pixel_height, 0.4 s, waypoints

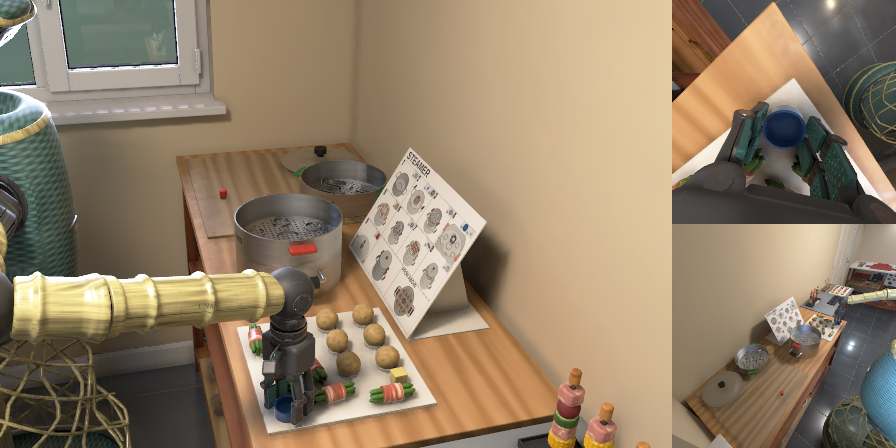R -60 893 1045, 0 100 1, -78 0 62, 50. Base. Camera 927, 1 45 89, 100 -3 0

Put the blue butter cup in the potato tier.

R288394049500500500497 B500500500
